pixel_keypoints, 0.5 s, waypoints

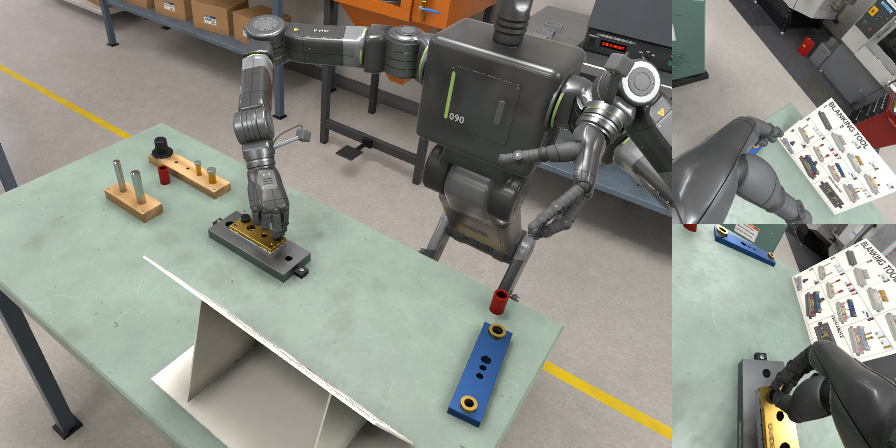R -126 12 1144, -4 78 63, 35 60 -72, 0, tips 15 39 123, 24 52 126, 6 53 125, -10 40 65, -21 39 59. L 271 -47 783, -90 35 24, -23 -88 43, 96, tips 15 12 123, 21 -106 124, 4 -106 125, -13 -107 122, -28 -104 102. Base. Camera 816, 5 -77 -63

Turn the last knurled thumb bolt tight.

R438437500436495510443515492t500484501i500515499m500517500r500500501l500500501 L766404500669402500698503500 B500500500
